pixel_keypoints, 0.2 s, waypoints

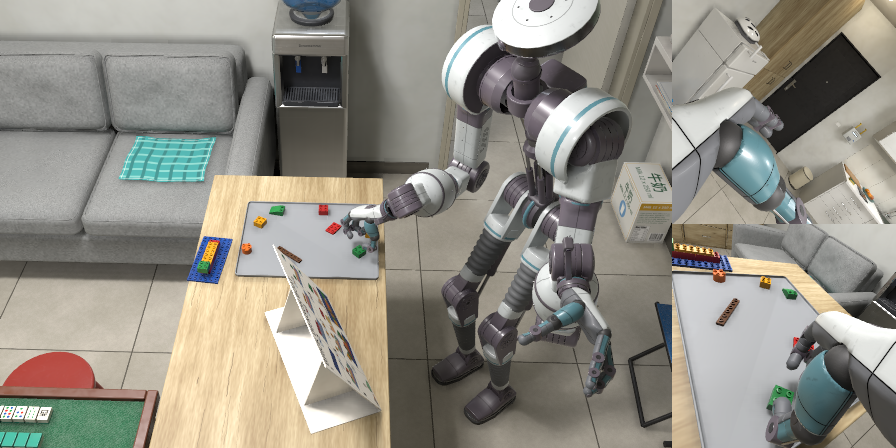R 68 60 2221, -17 81 57, -68 -51 53, 26, tips 24 26 133, 25 91 135, 9 55 92. L 413 253 1327, -71 58 -40, -70 -49 52, 119, tips 21 14 152, 30 -130 154, 6 -130 154. Base. Camera 1616, 0 -73 -68

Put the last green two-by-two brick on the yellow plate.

R529484503528538502516524504t500500500i500500500m500500499 L755640500688670500752736500t500500500i500500500m500500500 B500500500
